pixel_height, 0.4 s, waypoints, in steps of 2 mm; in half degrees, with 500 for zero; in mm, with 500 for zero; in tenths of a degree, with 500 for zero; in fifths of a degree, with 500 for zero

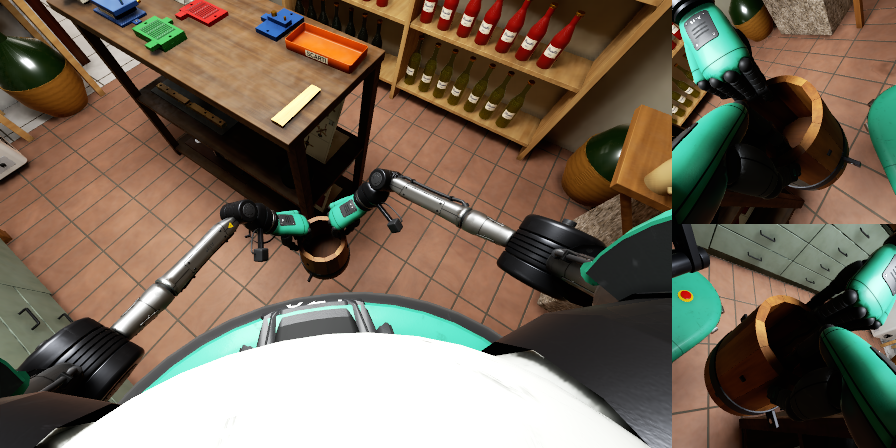R 25 704 312, 0 100 6, -94 2 -35, 0, tips 19 38 124, 19 59 126, 7 45 63, -11 43 56, -22 42 51. L -96 699 268, 2 99 -12, -93 -2 -36, 0, tips 18 -36 124, 18 -58 126, 7 -45 62, -10 -43 56, -22 -42 51. Base. Head -8 62. Camera 1371, 1 90 43, 100 -1 0

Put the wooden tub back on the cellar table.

R344209401499500500500t501518493i501479491m500500500r500500500l501500500 L292224404500500500499t499481492i501519492m500500500r500500500l501501500 B500500500
